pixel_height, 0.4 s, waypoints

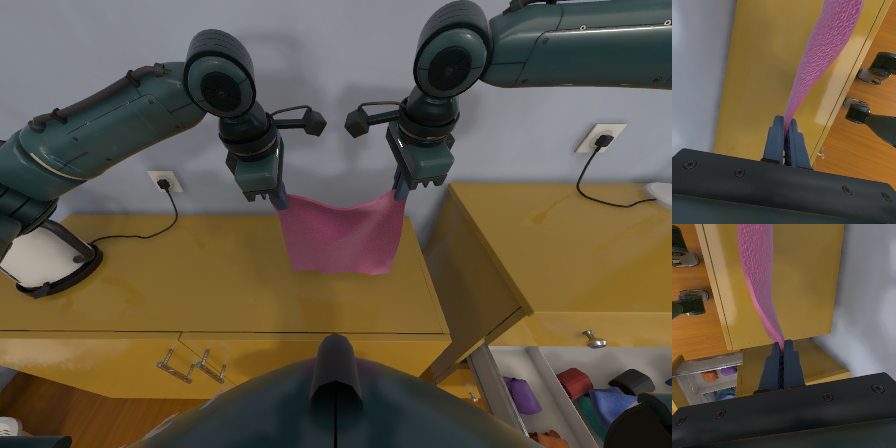R 112 226 327, 2 96 28, -18 -27 94, 3. L -98 245 324, 8 96 27, 8 26 -96, 4. Base. Head 0 43. Camera 798, 0 68 73, 100 0 0

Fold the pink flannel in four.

R399195562498520508497 L277197559499505511502 B500500500 E500500
